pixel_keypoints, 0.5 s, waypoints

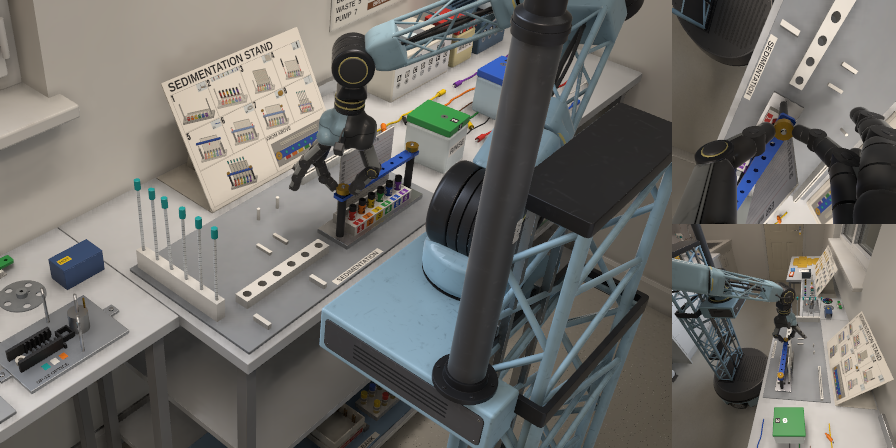R 15 -83 1795, -6 80 60, -97 -20 17, 21, tips 0 -24 175, 30 95 176, 0 21 178, -30 106 172. Camera 1952, 6 -79 -60

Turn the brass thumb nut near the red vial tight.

R510363500512441500500435500t500520493i500500500m500472487r500502499
